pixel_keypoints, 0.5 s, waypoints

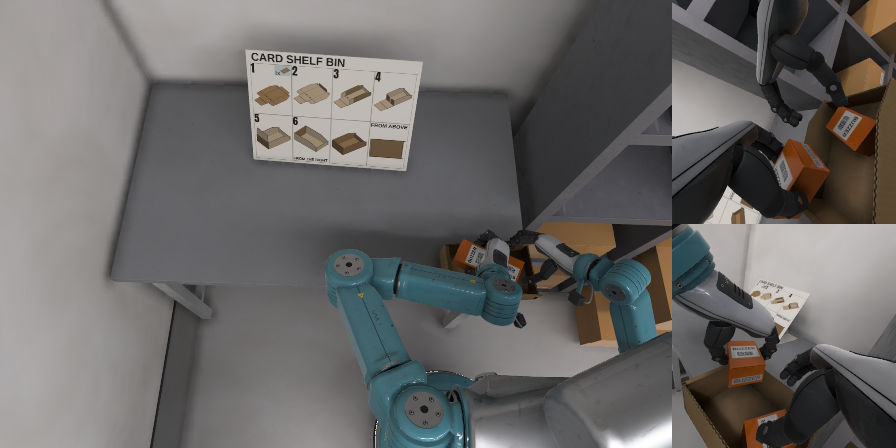R 413 88 1084, -45 37 81, -33 -92 23, 66, tips 15 6 124, 21 87 126, 4 87 126. L 318 76 1085, -23 9 97, -49 85 -19, 49, tips 15 -13 124, 21 -77 125, 4 -77 125. Base. Camera 1167, -1 -37 -93

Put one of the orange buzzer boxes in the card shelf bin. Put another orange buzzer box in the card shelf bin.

R728536507683588495675529506t500500500i500500500m500500500 L677553501640569503651539500t501476496i500512498m499509498
